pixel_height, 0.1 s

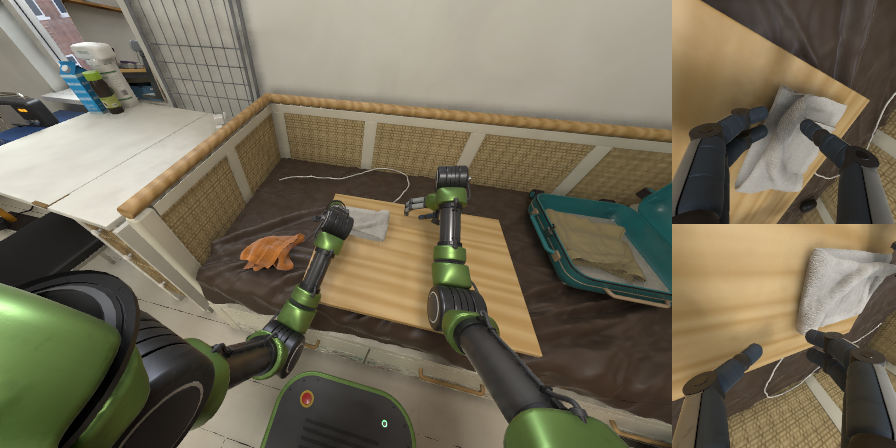R 295 599 589, -39 84 38, -89 -45 7, 47, tips 0 -33 145, 12 32 147, -12 32 146. L 9 645 576, 6 91 41, -11 -40 91, 35, tips 0 26 145, 12 -25 146, -12 -25 146. Base. Head 14 48. Camera 719, 0 74 67, 100 0 0

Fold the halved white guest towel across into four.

R414213120500500500501t500500500i500500500m500500500 L337221096498500500501t500500500i500500500m500499500 B500500500 E499500
